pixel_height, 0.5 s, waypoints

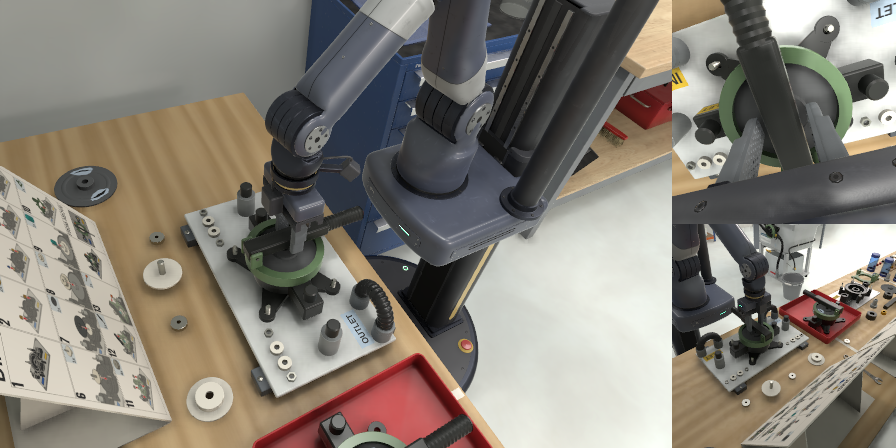R 7 640 549, 1 100 0, 51 0 -86, 42. Base. Camera 740, 10 74 67, 99 -13 0

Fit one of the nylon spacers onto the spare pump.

R273212132500537500490
